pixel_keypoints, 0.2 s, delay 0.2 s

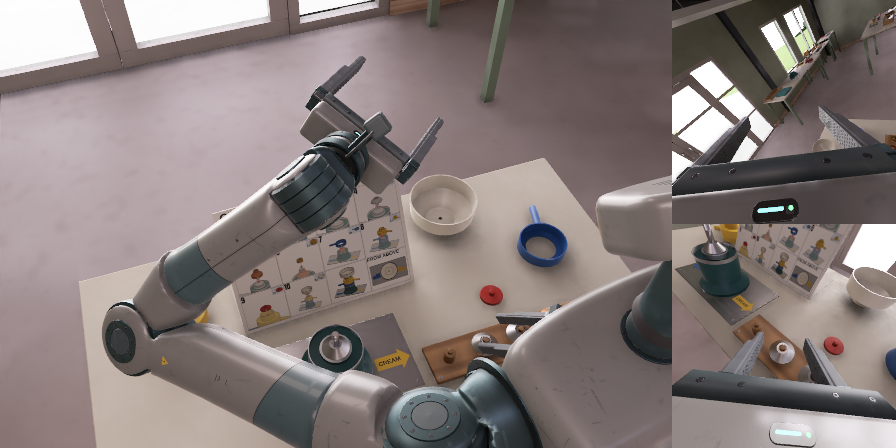R 336 232 1410, -63 7 77, 56 -65 52, 74. L 83 -178 932, 43 -56 71, 78 62 1, 128. Camera 2130, -2 -63 -77

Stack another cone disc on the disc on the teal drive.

R696675525639694524658646523 L524368500599359500517261500
